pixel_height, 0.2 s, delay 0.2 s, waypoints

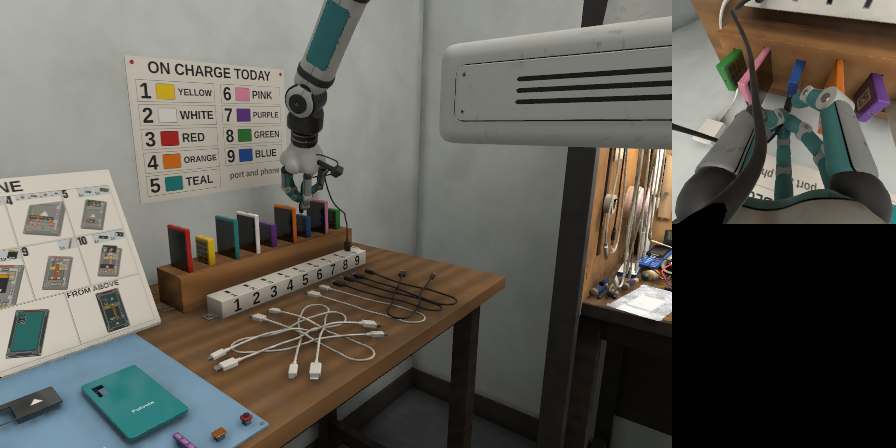R -85 185 1068, -10 90 43, -99 -11 1, 0, tips 0 -5 144, 27 -9 147, 3 6 143, -7 9 146, -10 -2 147. Base. Camera 354, 0 23 97, 100 1 0

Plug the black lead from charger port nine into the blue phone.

R300200159499501500500t500513491i500500500m494489492r509489493l514503492 B500500500
